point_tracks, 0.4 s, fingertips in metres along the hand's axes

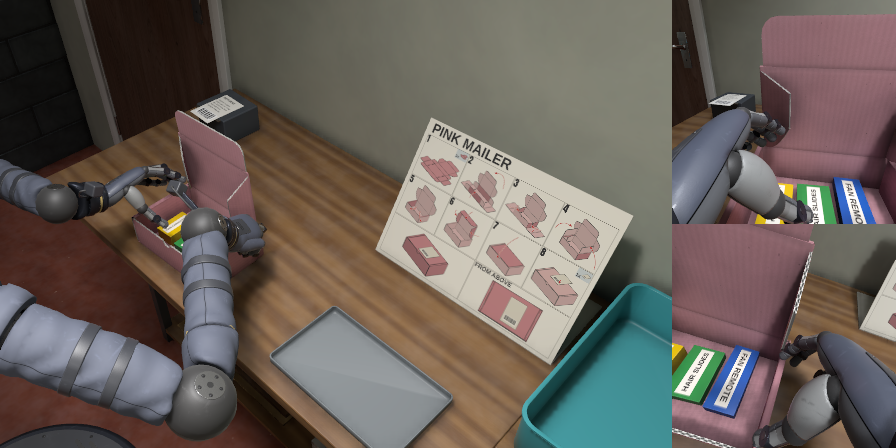R -206 48 1269, -29 50 82, 72 -45 53, 86, tips 17 -5 124, 25 95 125, 6 96 125, -10 40 64, -21 39 58. L -339 -47 1332, 74 43 52, -22 88 -42, 88, tips 15 4 124, 21 -99 125, 4 -98 125, -12 -99 122, -27 -96 107. Base. Camera 1750, 0 -74 -67
0: (240.6, 216.7, 1.171)
1: (207.6, 260.6, 1.241)
2: (251.0, 235.2, 1.297)
3 thumb: (0.017, -0.005, 0.124)
4 index: (0.025, 0.095, 0.125)
5 middle: (0.006, 0.096, 0.125)
6 ring: (-0.010, 0.040, 0.064)
7 little: (-0.021, 0.039, 0.058)
10: (116.6, 172.2, 1.269)
11: (161.0, 223.1, 1.309)
12: (178.4, 177.5, 1.354)
13 thumb: (0.015, 0.004, 0.124)
14 index: (0.021, -0.099, 0.125)
15 middle: (0.004, -0.098, 0.125)
16 ring: (-0.012, -0.099, 0.122)
17 little: (-0.027, -0.096, 0.107)
base: (0.000, 0.000, 0.000)

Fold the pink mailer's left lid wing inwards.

0: (239.7, 224.3, 1.184)
1: (208.2, 267.2, 1.254)
2: (249.9, 243.1, 1.308)
3 thumb: (0.015, -0.001, 0.124)
4 index: (0.024, 0.095, 0.125)
7 little: (-0.021, 0.039, 0.059)
10: (97.0, 162.5, 1.277)
11: (128.6, 222.1, 1.297)
12: (159.9, 183.1, 1.348)
14 index: (0.021, -0.098, 0.126)
17 little: (-0.028, -0.098, 0.105)
